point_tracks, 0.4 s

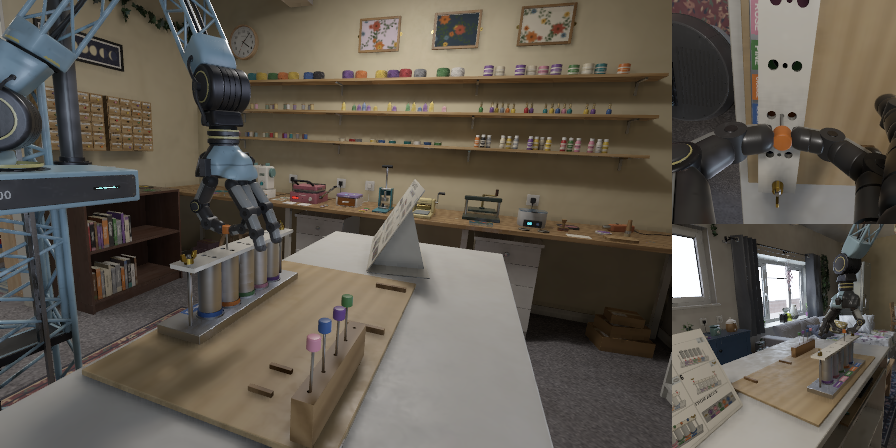R -222 17 738, -3 97 23, 94 10 -34, 12, tips 0 -20 157, 30 94 177, 0 15 160, -30 96 176. Base. Camera 369, 5 -98 -21
0: (224.2, 172.6, 0.711)
1: (220.3, 230.5, 0.743)
2: (233.3, 232.3, 0.732)
3: (0.000, -0.020, 0.157)
4: (0.030, 0.094, 0.177)
5: (0.000, 0.015, 0.160)
6: (-0.030, 0.096, 0.176)
base: (0.000, 0.000, 0.000)

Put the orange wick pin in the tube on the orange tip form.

0: (223.7, 189.9, 0.717)
1: (222.7, 246.9, 0.748)
2: (230.7, 248.1, 0.741)
3: (0.000, -0.014, 0.154)
4: (0.030, 0.095, 0.176)
5: (0.000, 0.004, 0.155)
6: (-0.030, 0.095, 0.176)
